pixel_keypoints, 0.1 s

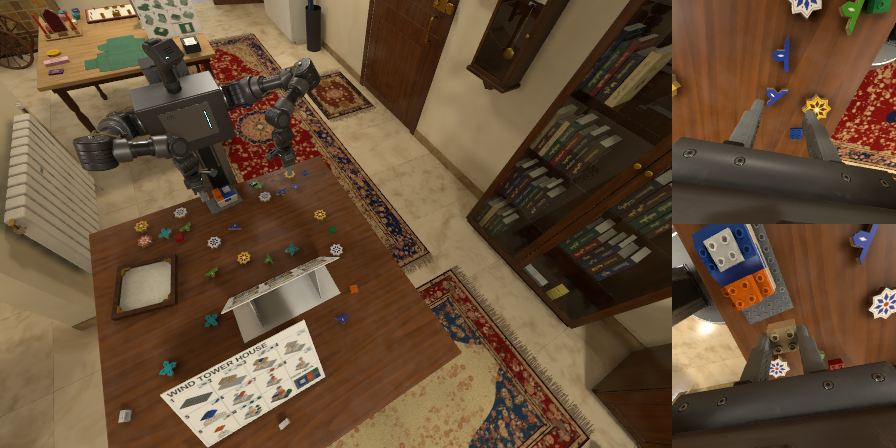R -608 -131 1288, -5 55 83, 45 76 -48, 30. L -240 -268 1384, -5 55 83, -51 -73 45, 48. Base. Camera 1156, 5 -55 -83

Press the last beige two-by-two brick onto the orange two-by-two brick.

R366416518375442510376446522 L448390500448411500454424500 B500500500
